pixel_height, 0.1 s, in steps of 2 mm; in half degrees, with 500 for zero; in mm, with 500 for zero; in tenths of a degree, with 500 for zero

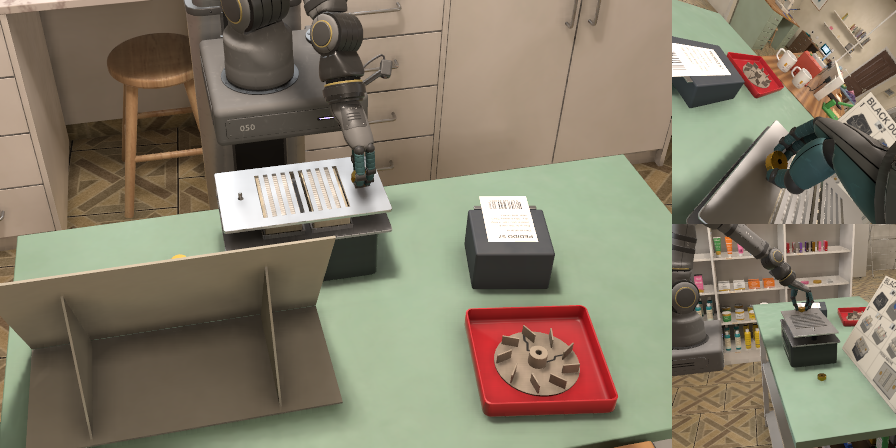R 34 826 1123, 1 100 1, 21 1 -98, 20, tips 12 23 104, 20 55 105, 4 55 105. Base. Camera 1748, 0 64 77, 100 0 0

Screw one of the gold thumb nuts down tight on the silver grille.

R359174461499549501485t504530487i497483494m500486495 B500500500
